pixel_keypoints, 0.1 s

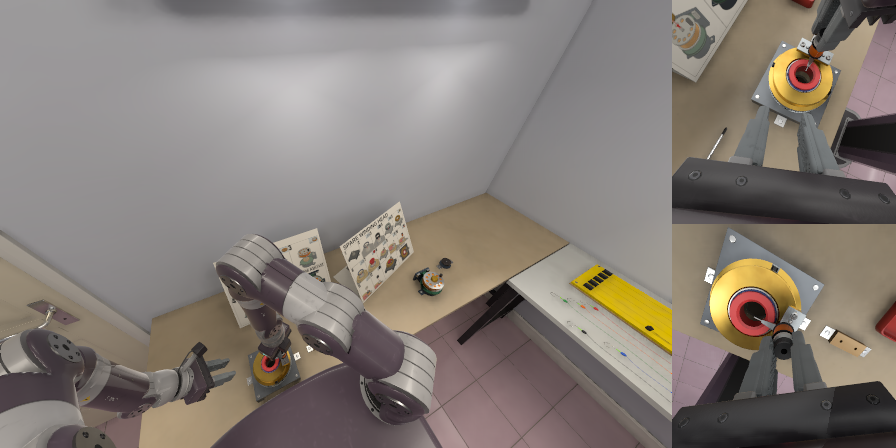R -184 417 742, -1 72 70, 43 -63 65, 20. L -325 433 665, 44 32 84, 68 50 -54, 34. Base. Camera 947, 0 -73 -69

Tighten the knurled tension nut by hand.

R437666500438699493449674507 L350732500394727500387704500 B500500500
